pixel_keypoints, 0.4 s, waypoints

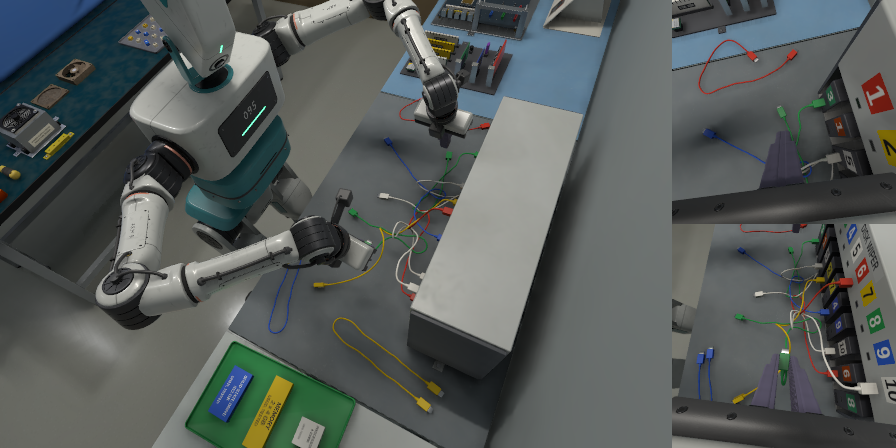R 61 52 875, 38 11 92, 80 46 -39, 16. L 298 -222 1071, 30 22 93, 84 40 -36, 0. Base. Camera 968, -13 -51 -85

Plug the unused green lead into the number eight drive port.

R504536483527542474532552479 L610352531615382528605378530 B500500500
